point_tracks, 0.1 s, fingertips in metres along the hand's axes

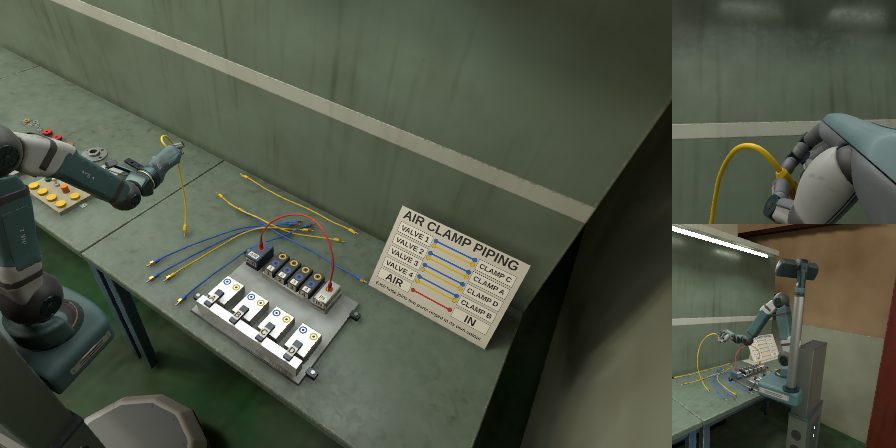R -481 -209 1249, -14 -28 95, 79 -61 -7, 1, tips 18 35 106, 19 57 107, 7 45 62. Base. Camera 1156, 9 -71 -70
0: (162.2, 157.7, 1.135)
1: (169.8, 154.4, 1.249)
2: (175.1, 150.1, 1.248)
3 thumb: (0.018, 0.035, 0.106)
4 index: (0.019, 0.057, 0.107)
5 middle: (0.007, 0.045, 0.062)
base: (0.000, 0.000, 0.000)

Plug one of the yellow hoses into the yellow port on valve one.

0: (169.4, 172.8, 1.164)
1: (177.2, 168.9, 1.280)
2: (182.3, 165.0, 1.279)
3 thumb: (0.020, 0.043, 0.103)
4 index: (0.021, 0.048, 0.102)
